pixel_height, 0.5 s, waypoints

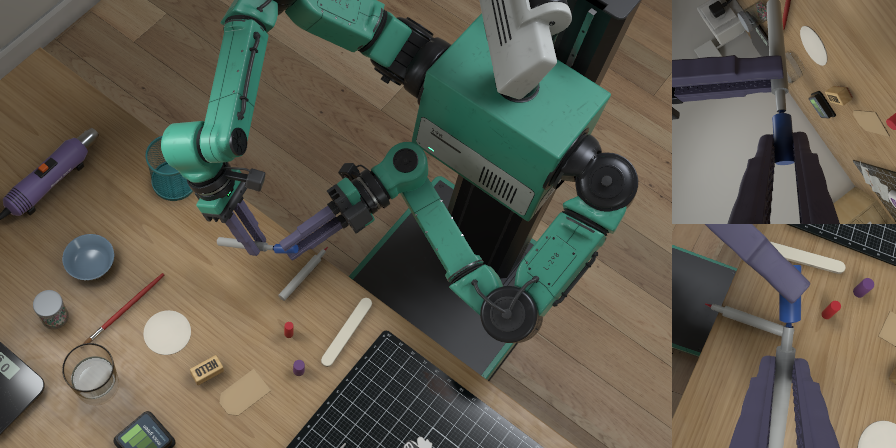R -62 1443 705, 42 87 -28, -42 -8 -90, 13. L -2 1416 684, -80 27 -53, 45 86 -24, 14. Camera 1571, 4 89 46, 100 -5 0

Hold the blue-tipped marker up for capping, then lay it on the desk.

R254242128500500500487 L282246146500500500486
